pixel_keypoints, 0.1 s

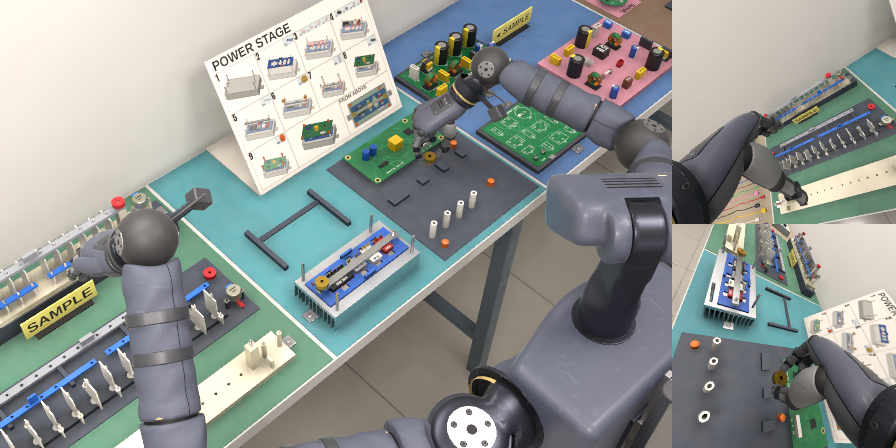R 190 -140 1755, 0 65 76, -97 17 -15, 10, tips 15 30 124, 15 65 125, 6 45 63, -10 41 57, -22 41 52. L -295 87 1223, -1 66 75, 77 48 -41, 96, tips 15 12 123, 21 -106 124, 4 -106 125, -13 -107 122, -28 -104 102. Base. Camera 1333, 1 -66 -75

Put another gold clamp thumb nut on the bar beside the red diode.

R588356480587420480579425480t500512497i502489497m500500500r500500500l500501499 L275508500 B500500500
